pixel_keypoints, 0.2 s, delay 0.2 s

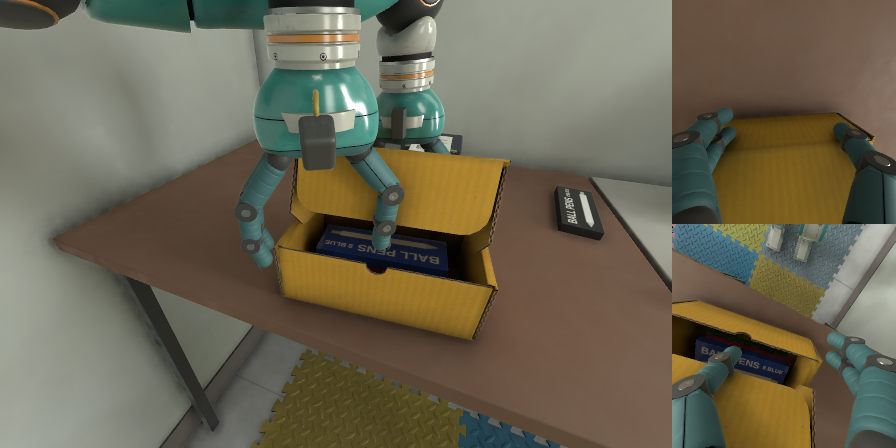R -13 15 273, 1 83 56, -99 7 -9, 95, tips 0 -57 146, 12 55 147, -12 56 147. L 93 -31 405, 9 84 53, 93 12 -35, 111, tips 0 65 146, 12 -63 147, -12 -63 147. Base. Head 16 34. Camera 1049, 0 -83 -56

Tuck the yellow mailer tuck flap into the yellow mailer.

R452305216543544300389564288t500499500i500500500m500500500 L567335499611475499521462497t500497501i500500500m500501500 E500500
